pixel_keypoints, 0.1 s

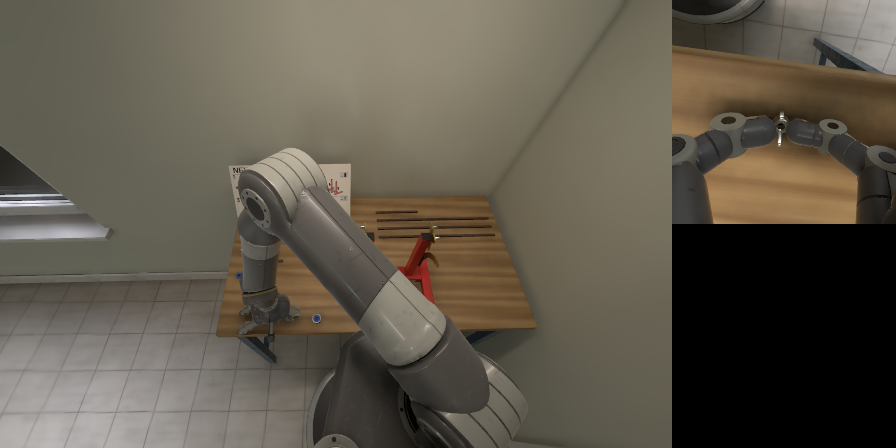R -192 314 958, 1 55 84, -99 9 -5, 7, tips 0 -19 158, 30 118 162, 0 12 160, -30 117 163. Base. Camera 980, 0 -55 -83

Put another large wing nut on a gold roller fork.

R435623497444639497439639498t500505497i500492506m500492496r500495504 B500500500
